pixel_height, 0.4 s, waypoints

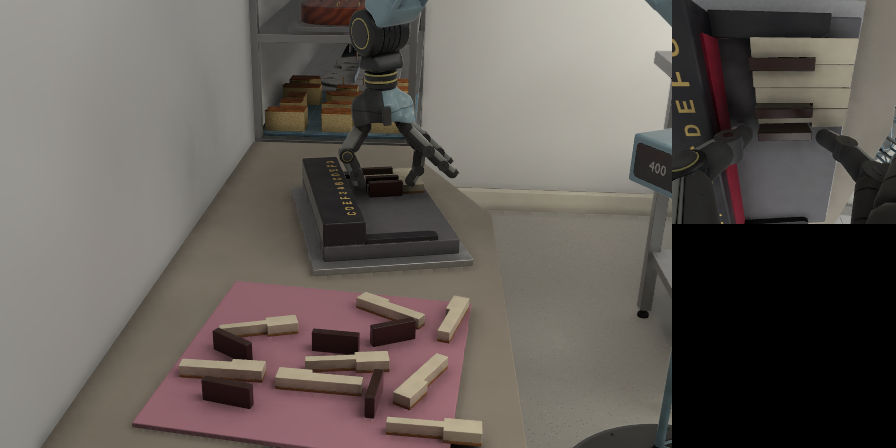R 90 532 1497, 5 100 1, 99 -5 9, 75, tips 0 -49 176, 30 126 155, 0 49 178, -30 123 159. Base. Camera 610, 0 39 92, 100 0 0

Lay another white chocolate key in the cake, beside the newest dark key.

R385159115500500501525t500485500i500500500m500513500r500502498 B500500500
